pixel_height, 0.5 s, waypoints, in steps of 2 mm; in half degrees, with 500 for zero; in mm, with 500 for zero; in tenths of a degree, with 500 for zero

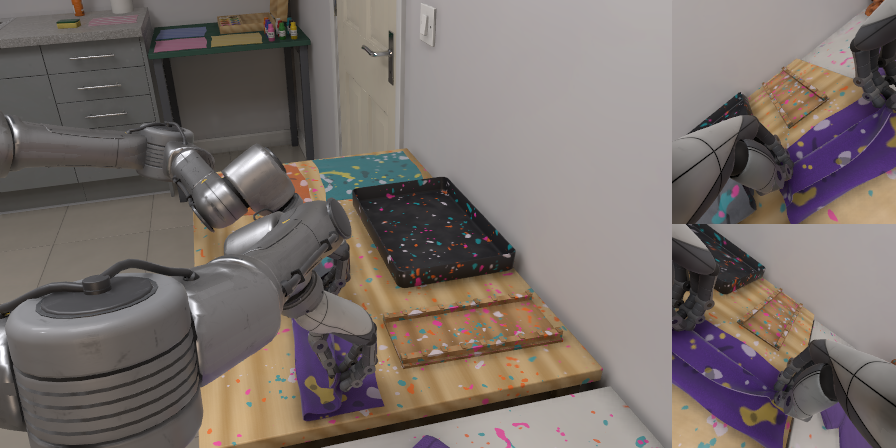R -22 579 608, -14 99 0, 98 13 16, 0, tips 18 48 132, 25 63 135, 6 61 134, -11 58 131. L -50 579 786, -13 99 -4, -98 -13 -16, 0, tips 19 -52 131, 24 -61 135, 6 -60 134, -11 -57 132. Base. Camera 1427, -2 49 87, 100 4 0

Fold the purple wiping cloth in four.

R342379414500500500500t502522490i497485494m500495497r500500500 L324303414500500498500t501483491i499514494m500506497r500500500 B500500500
